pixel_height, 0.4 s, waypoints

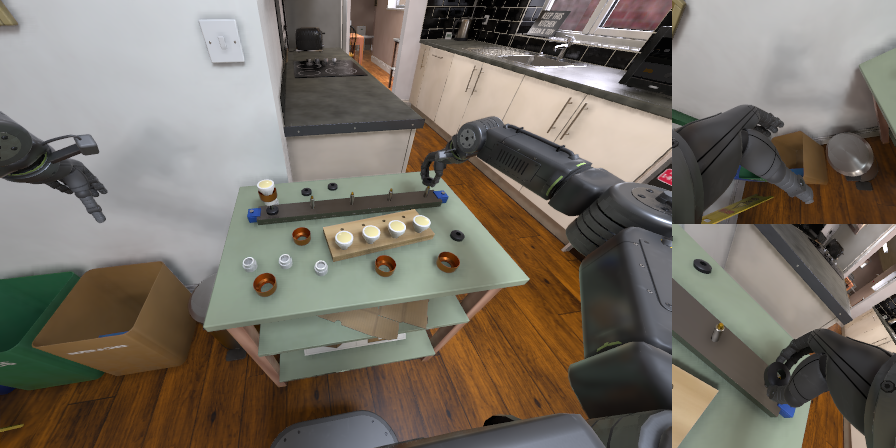R 286 386 585, -1 100 -1, -22 1 98, 29, tips 13 18 104, 20 59 106, 5 59 105, -9 35 47, -18 35 43. L -447 269 329, 0 100 0, 61 0 -80, 81, tips 13 10 103, 18 -89 104, 3 -90 105, -11 -90 102, -24 -88 86. Base. Head -9 44. Camera 491, 0 70 71, 100 0 0

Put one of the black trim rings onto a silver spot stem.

R430180087501508499485t501511498i499494499m500494499r501499501l501499501 L098202222500501500500 B500500500 E499500
